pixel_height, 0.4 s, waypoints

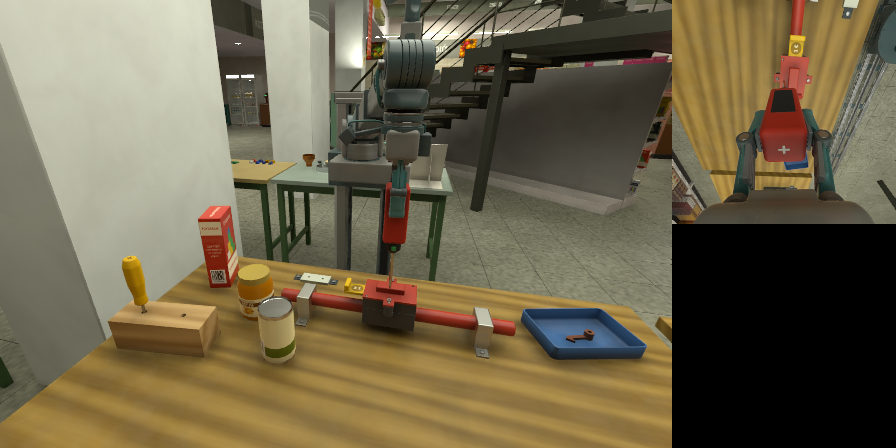R 110 190 546, 0 100 1, 14 0 99, 41. Base. Camera 485, 0 39 92, 100 0 0

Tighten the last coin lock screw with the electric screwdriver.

R394212285500500500490 B500500500
